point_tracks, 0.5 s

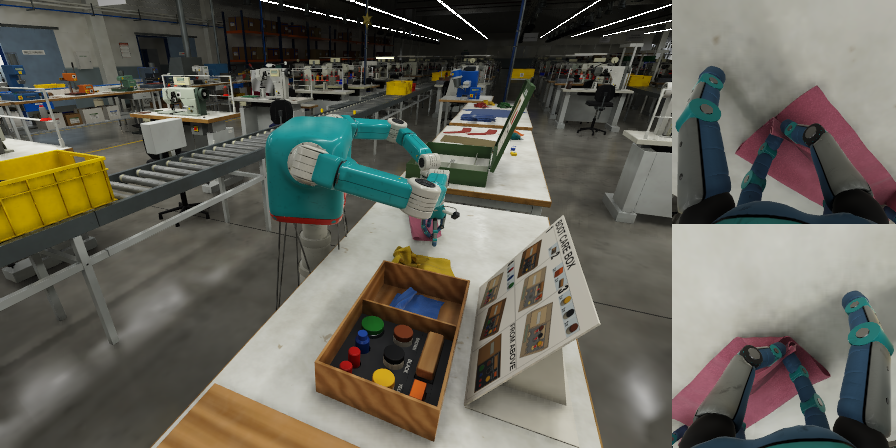R 355 37 1286, 1 90 44, -99 -4 10, 0, tips 0 -6 124, 75 0 122, 0 7 124, -76 0 122. L 379 -59 1492, 1 90 44, 99 4 -10, 0, tips 0 5 124, 75 0 122, 0 -9 124, -75 0 122. Base. Camera 616, -1 -90 -43
0: (434.1, 203.2, 1.233)
1: (433.2, 233.2, 1.285)
2: (427.6, 233.0, 1.287)
3: (0.000, -0.006, 0.124)
4: (0.075, 0.000, 0.122)
5: (0.000, 0.007, 0.124)
6: (-0.076, 0.000, 0.122)
10: (425.9, 182.9, 1.439)
11: (425.3, 209.4, 1.491)
12: (420.5, 209.2, 1.493)
13: (0.000, 0.005, 0.124)
14: (0.075, 0.000, 0.122)
15: (0.000, -0.009, 0.124)
16: (-0.075, 0.000, 0.122)
base: (0.000, 0.000, 0.000)

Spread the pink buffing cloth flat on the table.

0: (439.1, 204.0, 1.233)
1: (438.0, 233.9, 1.284)
2: (432.5, 233.7, 1.286)
3: (0.000, 0.007, 0.116)
5: (0.000, -0.012, 0.112)
6: (-0.075, 0.000, 0.122)
10: (430.5, 183.6, 1.438)
11: (429.8, 210.1, 1.490)
12: (425.0, 209.9, 1.492)
13: (0.000, -0.009, 0.115)
15: (0.000, 0.011, 0.112)
16: (-0.075, 0.000, 0.121)
